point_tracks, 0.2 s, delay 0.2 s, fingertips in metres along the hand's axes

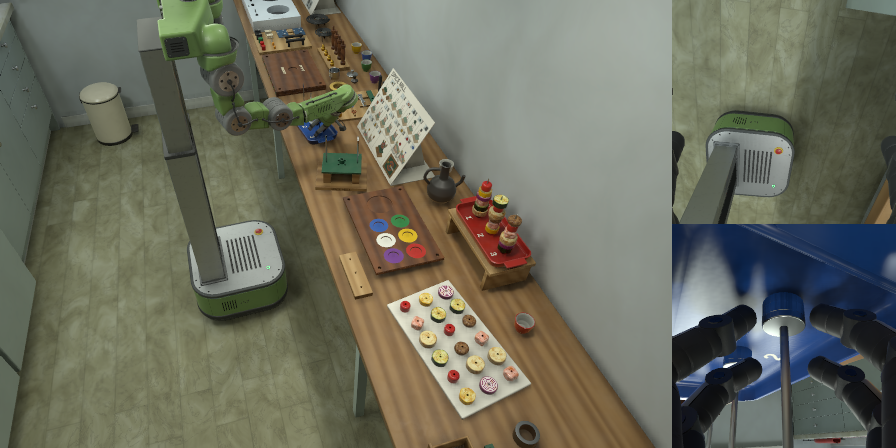R -81 -414 2183, -48 35 80, -57 57 -59, 31, tips 19 -23 146, 18 23 147, -18 23 146, -18 -23 146. L -630 -905 2496, 0 70 71, 92 -27 27, 126, tips 18 74 147, 18 -74 147, -18 -74 147, -18 74 147. Base. Camera 2141, 0 -70 -71
0: (329.4, 113.4, 2.087)
1: (319.8, 125.2, 2.198)
2: (312.9, 130.6, 2.168)
3 thumb: (0.019, -0.023, 0.146)
4 index: (0.018, 0.023, 0.147)
5 middle: (-0.018, 0.023, 0.146)
6 ring: (-0.018, -0.023, 0.146)
10: (204.0, 17.2, 2.411)
11: (222.9, 38.7, 2.516)
12: (193.8, 43.8, 2.476)
13 thumb: (0.018, 0.074, 0.147)
14 index: (0.018, -0.074, 0.147)
15 middle: (-0.018, -0.074, 0.147)
16 ring: (-0.018, 0.074, 0.147)
base: (0.000, 0.000, 0.000)

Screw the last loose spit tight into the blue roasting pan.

0: (331.1, 110.9, 2.097)
1: (317.3, 126.1, 2.191)
2: (314.9, 130.1, 2.169)
3 thumb: (0.019, -0.012, 0.146)
4 index: (0.018, 0.012, 0.147)
5 middle: (-0.018, 0.012, 0.146)
6 ring: (-0.018, -0.013, 0.146)
10: (204.0, 17.3, 2.411)
11: (222.9, 38.7, 2.516)
12: (193.7, 43.8, 2.476)
